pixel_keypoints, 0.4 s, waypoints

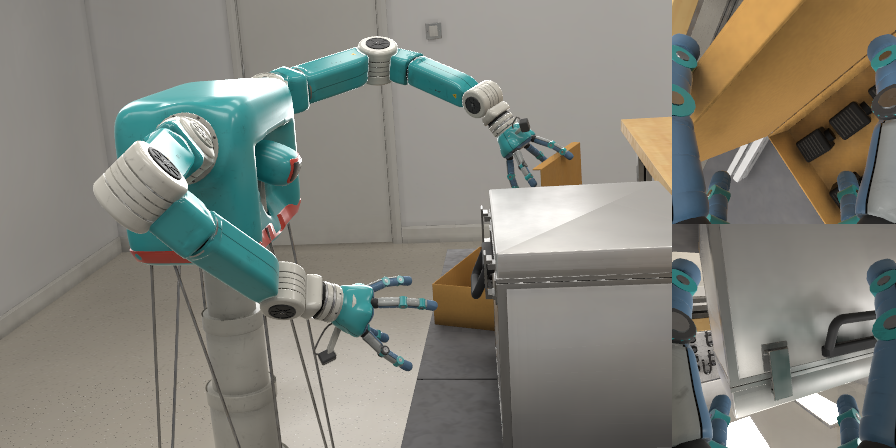R 110 155 1469, 89 26 38, 4 -86 50, 126, tips 0 -73 123, 72 0 123, 0 72 123, -72 0 123. L 453 -107 2032, 60 79 -10, -48 26 -84, 126, tips 0 73 123, 73 0 123, 0 -73 123, -73 0 123. Camera 752, -8 -97 -25

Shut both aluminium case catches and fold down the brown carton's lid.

R501619500t500500500i500500500m500500500r500500500 L631379525654452525675430523i497500501
